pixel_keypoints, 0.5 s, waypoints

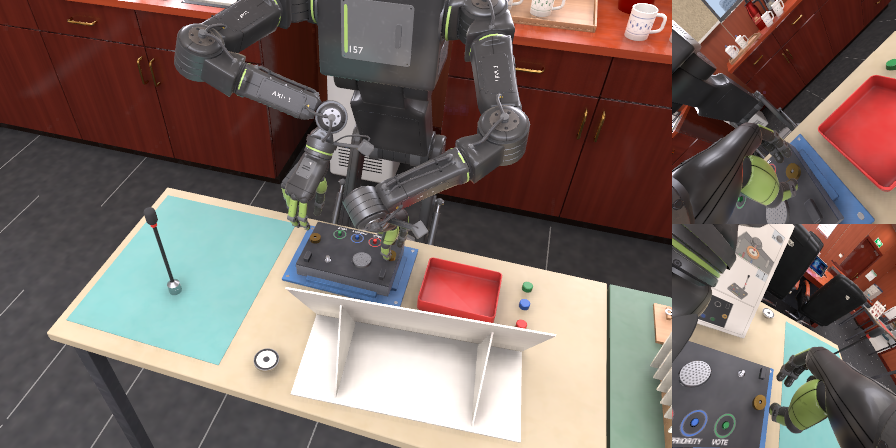R -56 -15 1263, 2 72 69, -59 57 -57, 31, tips 15 23 124, 24 70 125, 6 70 125, -10 40 66, -21 39 60. L 121 51 1251, 2 72 70, -48 62 -62, 30, tips 15 -24 124, 24 -70 125, 6 -70 125, -10 -40 66, -22 -39 59. Base. Camera 1789, -2 -72 -69

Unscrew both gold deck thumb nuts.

R477445525487495524470517523t500500500i500499500m500500500r500501499l500500500 L557473500550545500559523500t501500500i500501500m500500499r500500500l500500500 B500500500
